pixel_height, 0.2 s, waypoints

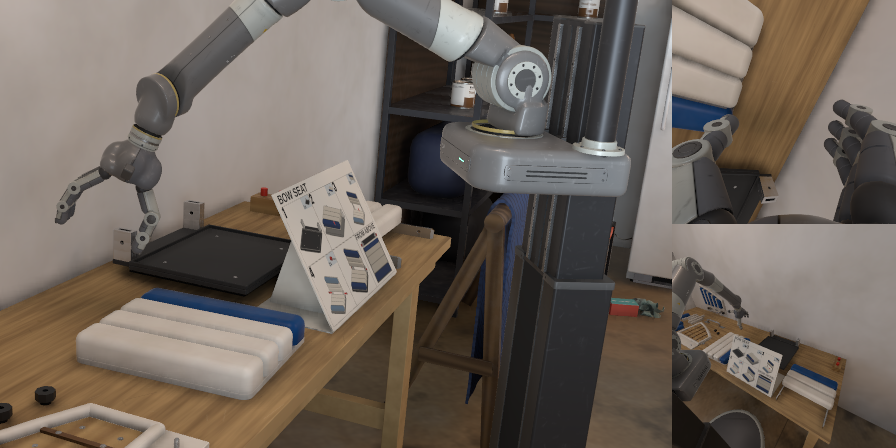R -411 481 1539, -39 92 -8, -92 -39 -5, 124, tips 0 -75 176, 30 73 178, 0 73 178, -30 73 178. Base. Camera 679, 2 28 96, 100 -7 0

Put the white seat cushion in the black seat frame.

R084246164503497508501t500500500i500500500m500500500r500500500 B500500500
